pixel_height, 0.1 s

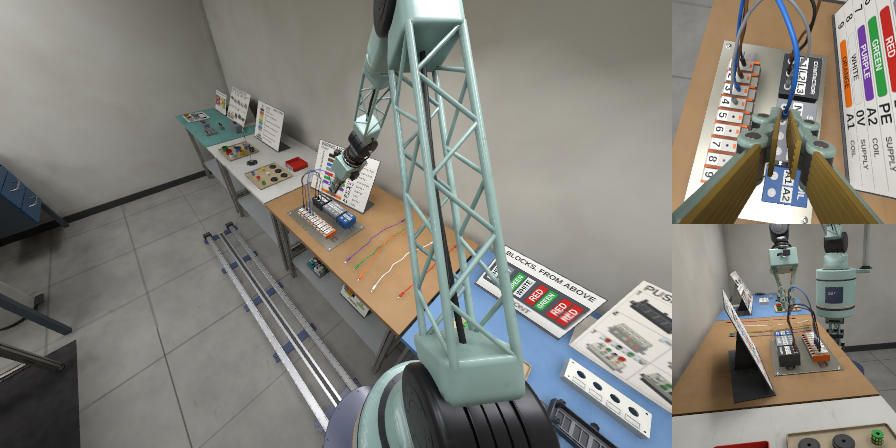R -12 657 924, -33 88 34, 74 2 67, 8. Base. Head -20 44. Camera 861, 0 70 72, 100 0 0

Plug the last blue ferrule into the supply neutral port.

R329193162504502500492 B500500500
